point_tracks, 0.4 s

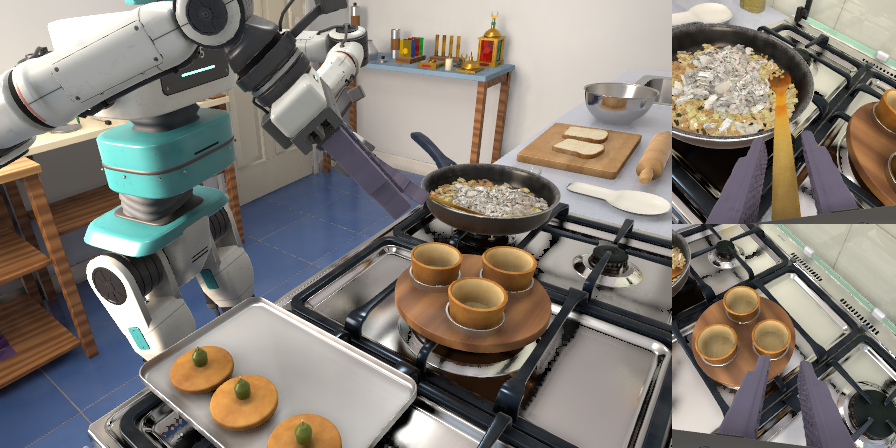R 62 -30 542, 66 64 40, 9 46 -88, 30. L 149 -53 888, 83 55 10, 2 16 -99, 36. Base. Camera 493, -3 -88 -47
0: (318.1, 117.5, 0.494)
1: (387.4, 186.9, 0.563)
2: (395.8, 205.4, 0.520)
10: (362.9, 156.3, 0.875)
11: (420.2, 195.3, 0.860)
12: (414.4, 192.3, 0.916)
base: (0.000, 0.000, 0.000)

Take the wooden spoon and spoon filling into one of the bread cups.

10: (362.8, 157.3, 0.876)
11: (418.0, 195.3, 0.879)
12: (416.0, 194.2, 0.899)
